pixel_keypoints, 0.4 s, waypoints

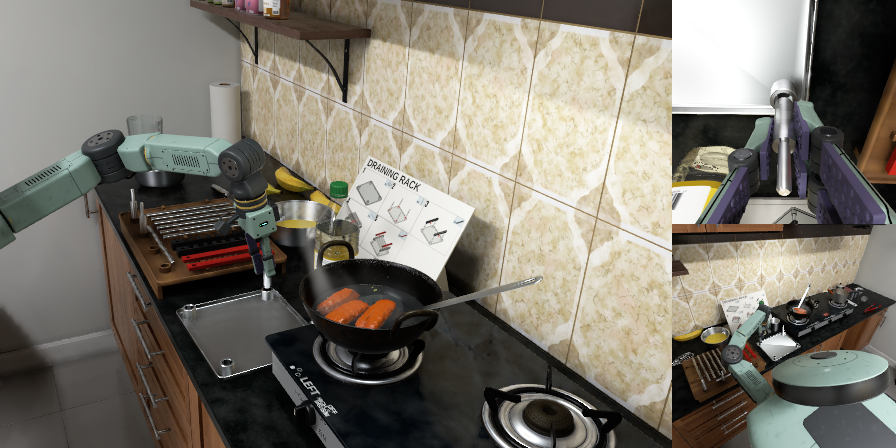R -146 89 1354, 14 86 48, -51 -35 79, 14. Base. Camera 699, 4 -92 -39

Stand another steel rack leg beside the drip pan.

R419494502433570504428563500 B500500500
